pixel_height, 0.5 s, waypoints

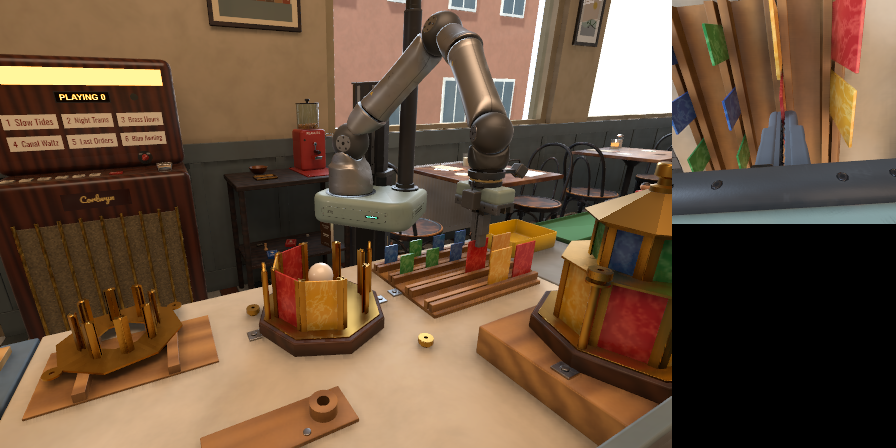R 300 276 700, 0 100 0, 43 0 -90, 2. Base. Camera 362, -1 32 95, 100 2 0

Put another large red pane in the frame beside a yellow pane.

R478228113500500500498 B500500500
